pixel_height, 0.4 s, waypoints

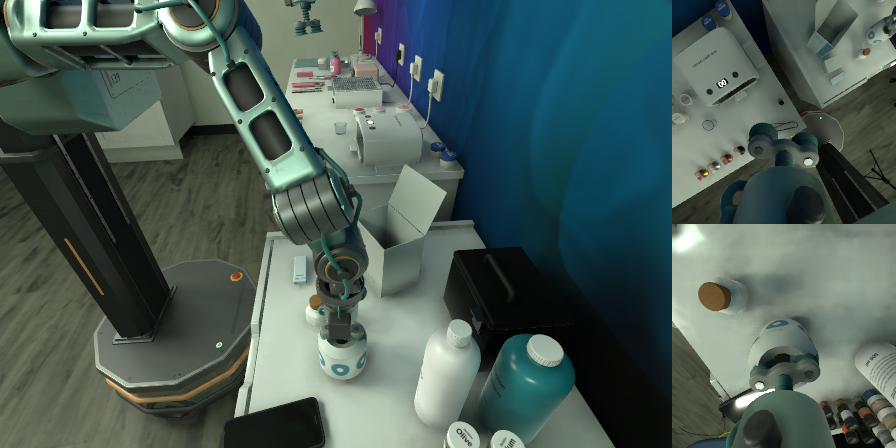R -5 480 329, 0 100 0, 100 0 -6, 0. L -64 101 867, 12 99 -12, -68 0 -73, 40. Camera 550, -2 60 80, 100 3 0

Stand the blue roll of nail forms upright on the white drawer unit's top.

R341340058500500500500 L308033449
